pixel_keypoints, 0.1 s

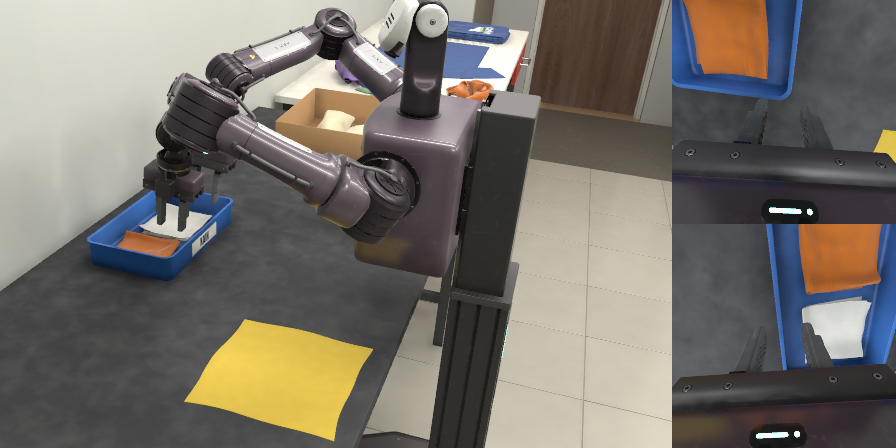R -291 -66 1651, -18 88 44, -94 -29 19, 38. L -336 -5 1525, -16 84 52, 94 29 -19, 36. Base. Camera 845, 6 -89 -45

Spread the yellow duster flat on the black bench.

R376374500385454500361444500 L338415495350499493325489494 B500500500
